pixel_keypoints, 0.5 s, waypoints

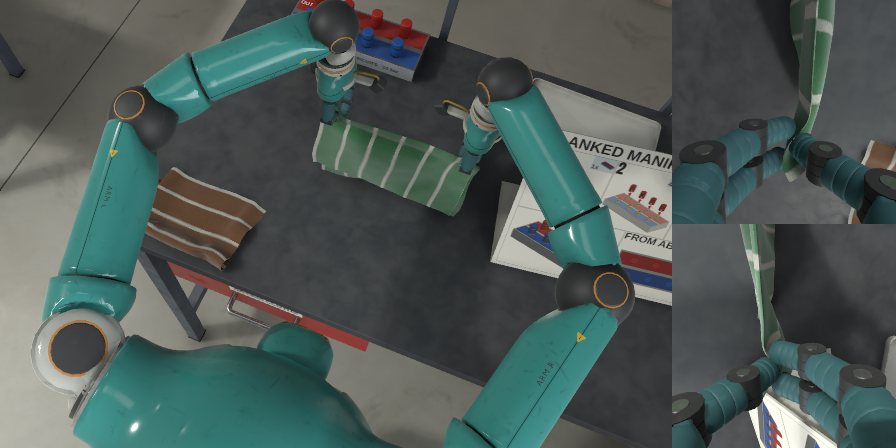R 231 -119 1050, 1 30 95, 38 -88 27, 0, tips 0 -11 144, 12 -1 146, -12 -1 145. L 3 -205 1082, 2 32 95, -37 88 -28, 0, tips 0 12 145, 12 -1 146, -12 -3 146. Base. Camera 1119, 4 -43 -90

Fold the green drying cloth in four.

R651310498637357503641341500t500527484i500480488m500481489 L503233499506289503510274501t500473484i500522487m500521488 B500500500
